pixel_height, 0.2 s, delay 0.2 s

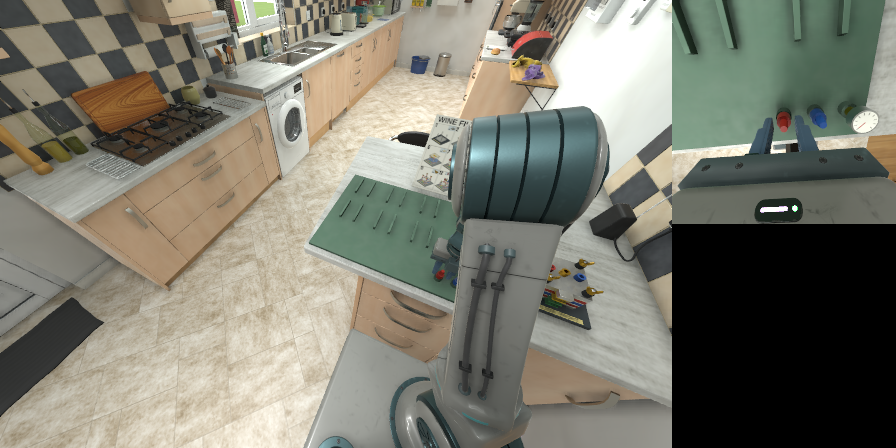R 324 616 331, 0 100 0, 89 0 -45, 30. Base. Camera 669, 0 76 65, 100 0 0

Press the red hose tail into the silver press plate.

R440273041500500500500 B500500500
